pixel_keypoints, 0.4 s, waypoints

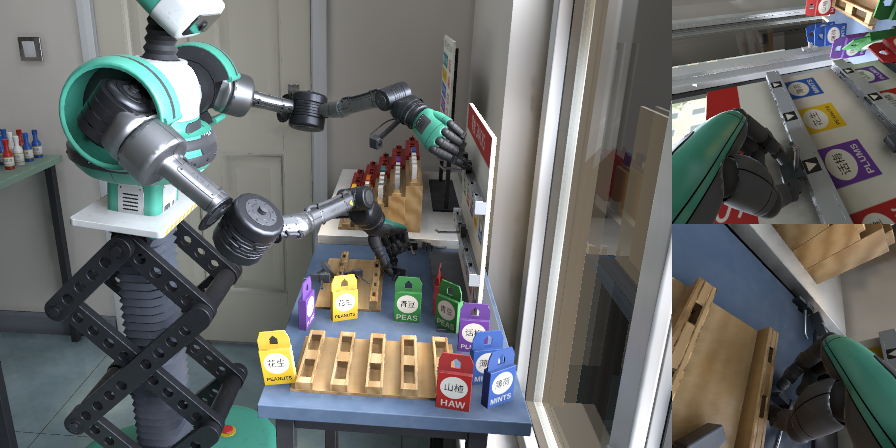R 129 100 1436, 30 94 19, 42 -31 85, 8, tips 15 30 124, 15 63 126, 7 44 74, -10 40 66, -22 39 60. L 266 -124 1270, 82 56 10, 10 -32 94, 6, tips 15 -32 124, 16 -61 125, 6 -45 63, -11 -43 56, -22 -42 51. Base. Camera 583, 0 -94 -33

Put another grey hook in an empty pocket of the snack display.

R540491500553565502556561498t500504500i501495500m500500500r500500500l500500500 L581360499627409497628412502t501491498i501508498m500500500r500500500l500500500 B500500500
